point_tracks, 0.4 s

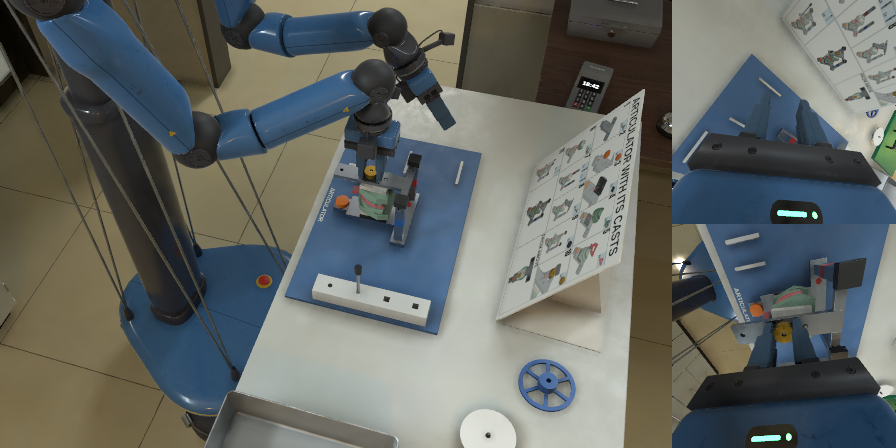R 69 -104 1373, 2 62 79, 96 21 -19, 25. L 219 -216 1432, 55 67 50, 15 50 -85, 38. Base. Camera 1157, -2 -62 -78
0: (371.5, 124.7, 1.279)
1: (359.2, 167.4, 1.378)
2: (381.7, 171.8, 1.369)
10: (413.6, 70.4, 1.373)
11: (446.9, 121.9, 1.407)
12: (438.8, 111.2, 1.457)
base: (0.000, 0.000, 0.000)

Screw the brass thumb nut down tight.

0: (371.9, 124.7, 1.280)
1: (360.1, 162.6, 1.386)
2: (381.1, 176.8, 1.362)
10: (413.6, 70.4, 1.372)
11: (446.9, 122.0, 1.407)
12: (438.8, 111.3, 1.457)
